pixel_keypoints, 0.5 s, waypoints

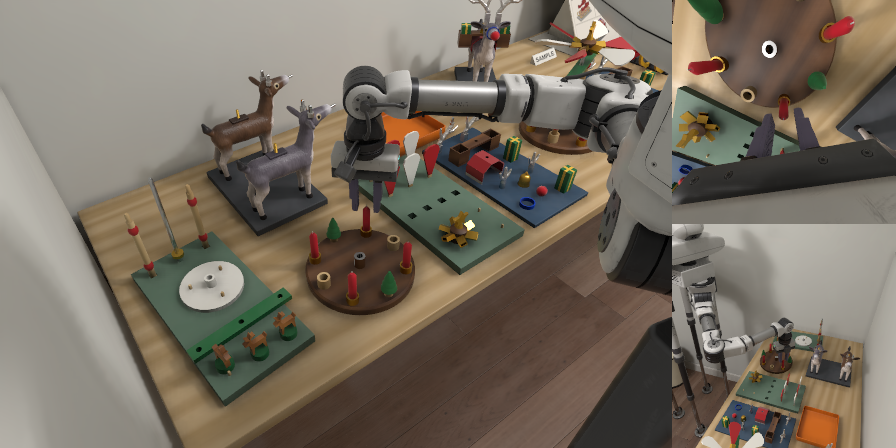R 56 -37 904, 5 73 68, -98 -9 18, 28. Base. Camera 679, -4 -74 -67

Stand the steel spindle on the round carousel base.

R481340433499431439475429439 B500500500
